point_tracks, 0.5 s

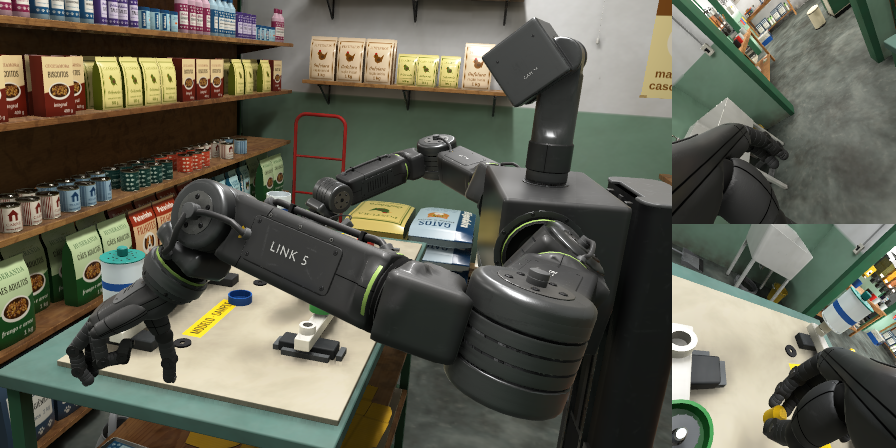R -95 118 1271, -6 96 28, -86 9 -50, 9, tips 13 28 104, 20 49 105, 5 50 105, -8 34 48, -18 33 44. L -219 157 620, -5 96 28, 100 4 6, 69, tips 13 2 105, 20 -80 105, 5 -80 105, -8 -33 55, -18 -33 50. Base. Camera 598, 5 -96 -28
0: (293.5, 224.5, 1.237)
1: (297.4, 276.5, 1.278)
2: (285.4, 278.3, 1.264)
3: (0.013, 0.028, 0.104)
4: (0.020, 0.049, 0.105)
5: (0.005, 0.050, 0.105)
6: (-0.008, 0.034, 0.048)
7: (-0.018, 0.033, 0.044)
10: (122.7, 265.0, 0.587)
11: (171.0, 372.1, 0.623)
12: (85.2, 370.4, 0.617)
13: (0.013, 0.002, 0.105)
14: (0.020, -0.080, 0.105)
15: (0.005, -0.080, 0.105)
16: (-0.008, -0.033, 0.055)
17: (-0.018, -0.033, 0.050)
base: (0.000, 0.000, 0.000)

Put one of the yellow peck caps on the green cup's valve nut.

0: (325.2, 224.0, 1.214)
1: (326.2, 277.2, 1.253)
2: (318.8, 278.9, 1.241)
3: (0.014, 0.039, 0.101)
4: (0.019, 0.045, 0.104)
5: (0.005, 0.045, 0.102)
7: (-0.018, 0.035, 0.043)
10: (122.8, 265.0, 0.587)
11: (170.9, 372.1, 0.623)
12: (85.3, 370.4, 0.617)
13: (0.013, 0.001, 0.105)
16: (-0.008, -0.034, 0.055)
